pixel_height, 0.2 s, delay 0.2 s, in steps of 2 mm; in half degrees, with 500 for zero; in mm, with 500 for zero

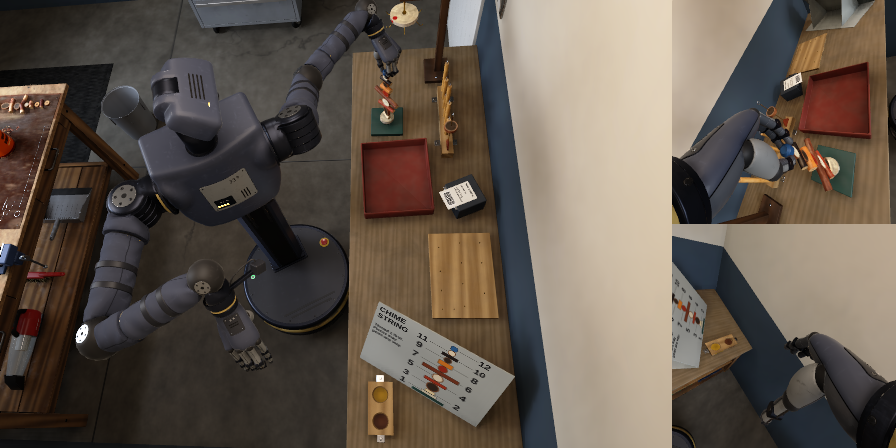R -303 1061 173, 0 100 0, 43 0 -90, 96, tips 15 -12 123, 21 106 124, 4 106 125, -13 107 122, -28 104 102. L 22 1329 1130, 0 100 0, -64 0 77, 15, tips 15 -31 124, 24 -61 125, 6 -61 125, -10 -43 56, -22 -42 51. Camera 2424, -11 92 38, 99 12 0

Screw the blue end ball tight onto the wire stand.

R257336681 L385071547500503500510t499506500i500495500m500495500r500501500l501500501
